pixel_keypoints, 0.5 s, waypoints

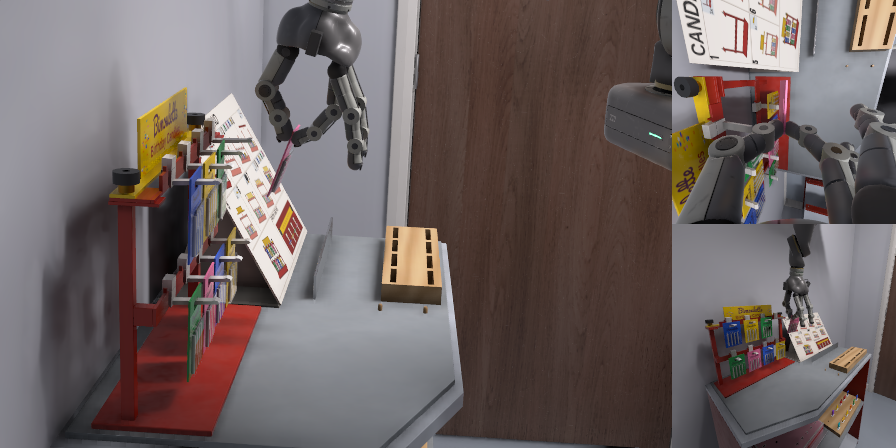R -58 -131 1438, -27 89 37, 95 30 -2, 0, tips 0 -12 175, 30 95 176, 0 9 177, -30 95 176. Base. Camera 564, 4 -96 -27

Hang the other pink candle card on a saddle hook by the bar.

R453239474421361475438368475t500509496i500500500m500487495r500500500 B500500500
